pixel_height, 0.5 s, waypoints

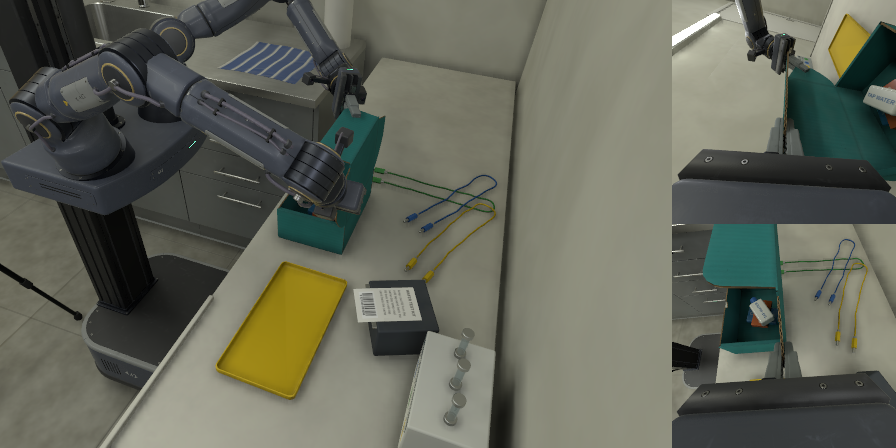R 39 541 684, 22 75 63, 95 0 -32, 2. L 71 479 923, 19 6 -98, -12 99 4, 3. Base. Camera 720, 4 66 75, 100 -6 0

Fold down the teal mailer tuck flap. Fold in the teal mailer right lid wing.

R339203179501500501502 L354122224486500459502 B500500500
